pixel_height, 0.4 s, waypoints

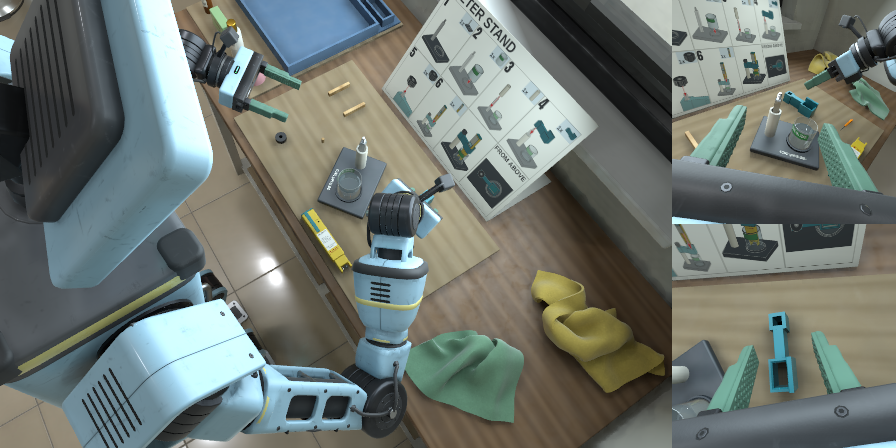R 185 862 386, 39 80 46, 70 6 -71, 52. L -83 760 561, 92 26 -28, -29 -1 -96, 70. Base. Camera 965, 1 93 37, 100 -1 0

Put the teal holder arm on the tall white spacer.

R418195080491511500500 L287099205 B500500500
